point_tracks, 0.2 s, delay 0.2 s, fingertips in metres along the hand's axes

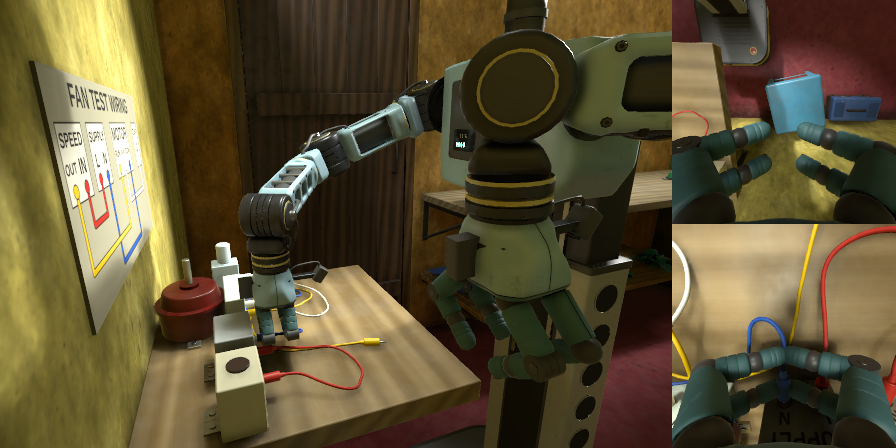R -99 199 621, 3 96 27, 31 25 -92, 0, tips 19 -5 107, 19 6 108, -19 10 107, -19 -11 108. L 139 119 315, 9 95 29, 32 25 -91, 22, tips 19 19 109, 19 -19 109, -19 -19 109, -19 20 109. Base. Camera 376, -2 -96 -27
0: (271.1, 275.0, 0.589)
1: (275.3, 337.7, 0.630)
2: (277.2, 344.1, 0.611)
3 thumb: (0.019, -0.005, 0.107)
4 index: (0.019, 0.006, 0.108)
5 middle: (-0.019, 0.010, 0.107)
6 ring: (-0.019, -0.011, 0.108)
10: (505.0, 229.1, 0.279)
11: (516.8, 377.5, 0.296)
12: (481.3, 348.4, 0.333)
13 thumb: (0.019, 0.019, 0.109)
14 index: (0.019, -0.019, 0.109)
15 middle: (-0.019, -0.019, 0.109)
16 ring: (-0.019, 0.020, 0.109)
base: (0.000, 0.000, 0.000)

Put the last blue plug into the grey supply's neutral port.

0: (264.0, 275.7, 0.585)
1: (268.6, 338.8, 0.626)
2: (270.4, 345.3, 0.608)
3 thumb: (0.019, 0.005, 0.098)
4 index: (0.019, -0.010, 0.092)
5 middle: (-0.019, -0.006, 0.093)
6 ring: (-0.019, 0.007, 0.093)
10: (504.9, 229.3, 0.279)
11: (517.0, 377.9, 0.295)
12: (481.0, 348.3, 0.334)
15 middle: (-0.019, -0.020, 0.109)
